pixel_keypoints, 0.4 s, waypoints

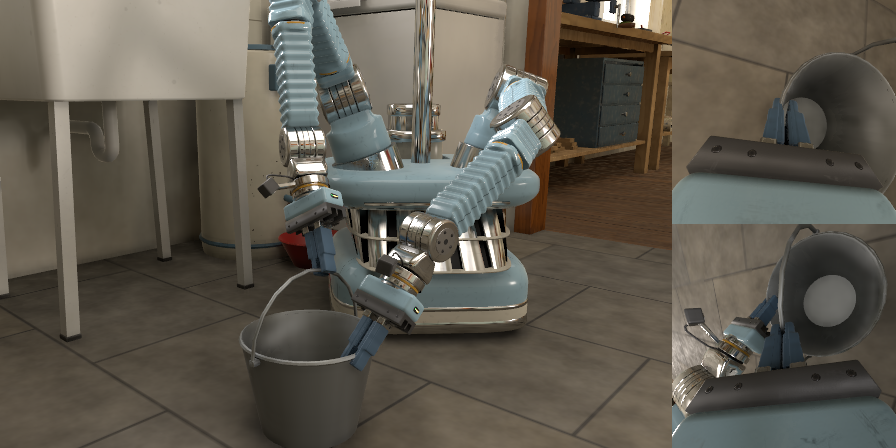R -19 70 1009, 18 92 -34, -75 36 56, 6. L 28 203 935, -53 82 -21, -73 -31 61, 8. Camera 548, 0 -98 -21

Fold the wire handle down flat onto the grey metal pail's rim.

R464468517484558512475565509 L559599501512693499524703502
